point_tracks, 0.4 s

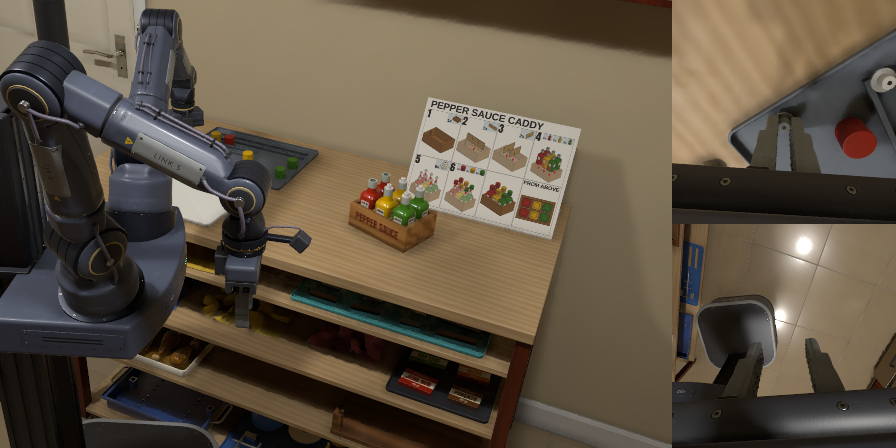R -149 140 1168, -7 86 50, -1 50 -86, 40. L -457 -230 2180, -7 86 50, 87 -20 46, 11. Base. Camera 962, 7 -86 -50
0: (244.0, 247.0, 1.108)
1: (245.3, 298.6, 1.194)
2: (241.0, 321.1, 1.142)
10: (182.1, 109.4, 2.119)
11: (188.4, 146.0, 2.187)
12: (178.6, 147.5, 2.173)
base: (0.000, 0.000, 0.000)

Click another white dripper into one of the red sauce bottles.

0: (244.1, 246.9, 1.108)
1: (245.4, 298.4, 1.194)
2: (241.0, 320.9, 1.143)
10: (182.7, 102.6, 2.108)
11: (187.3, 139.8, 2.173)
12: (180.8, 140.8, 2.164)
